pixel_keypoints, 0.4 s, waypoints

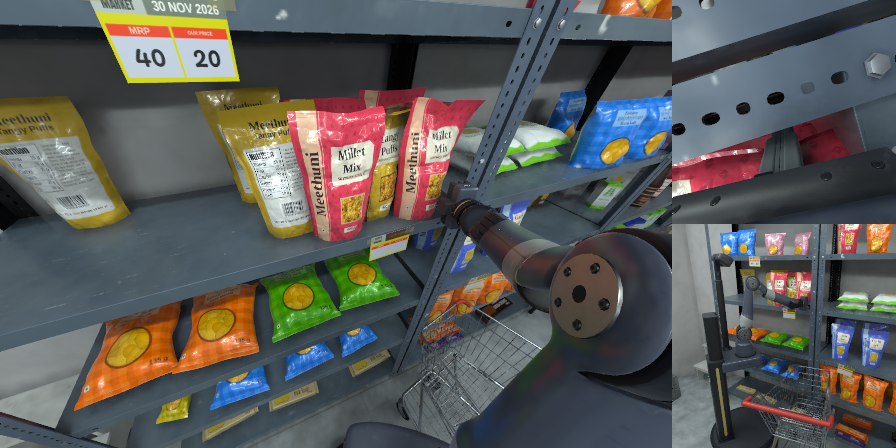R 297 -95 643, -10 -51 86, 2 86 51, 0. Base. Head 13 38. Camera 1613, 0 -79 -61

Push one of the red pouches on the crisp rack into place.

R624480494600443491599457498 B500500500 E499500
